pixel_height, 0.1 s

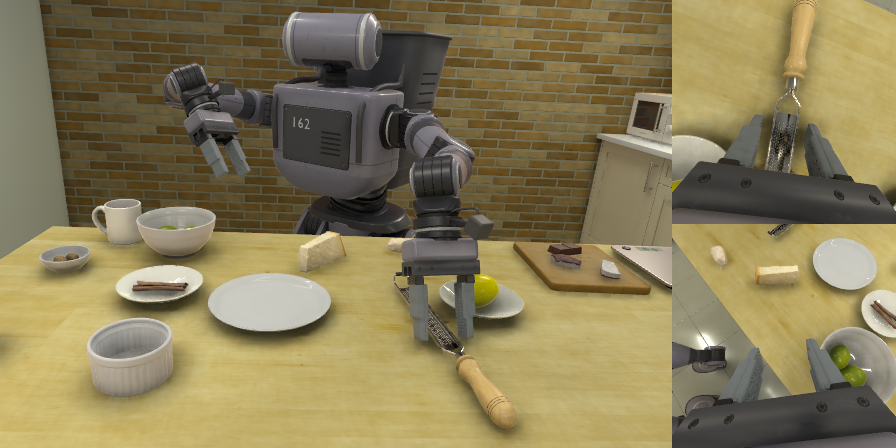R -198 222 964, 48 78 -40, -48 -14 -86, 56. L 162 343 587, 7 90 -42, -98 -2 -20, 54. Camera 362, 1 32 95, 100 -5 0

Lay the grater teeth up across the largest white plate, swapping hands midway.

R231169140 L442329019500500500492
